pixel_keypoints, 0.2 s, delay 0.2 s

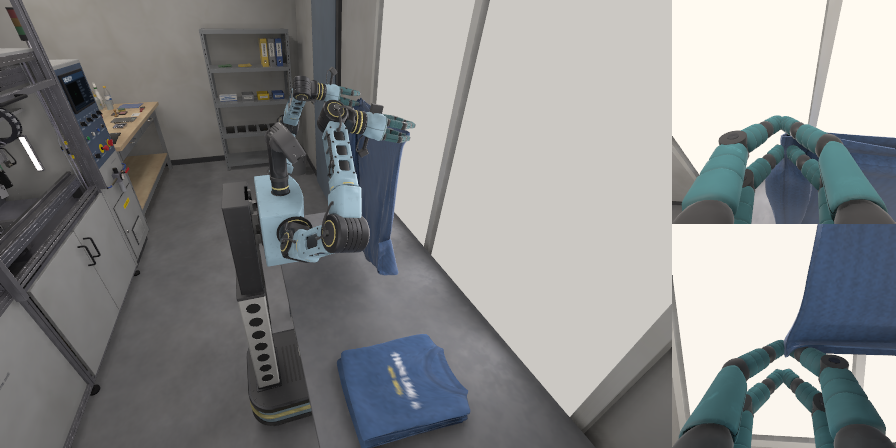R 200 -260 859, 95 6 30, -22 -54 81, 0, tips 19 -3 131, 19 7 133, -19 3 132, -19 -6 132. L 77 -497 1211, 92 0 38, 33 53 -79, 0, tips 18 2 131, 19 -7 133, -19 -5 133, -19 10 132. Base. Camera 1810, 1 -83 -56

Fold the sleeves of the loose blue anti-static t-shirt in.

R528349496569361496566358496t500528480i500457463m500459464r500540467 L488303498517311498516309498t500472479i500542465m500542464r500458467 B419500500
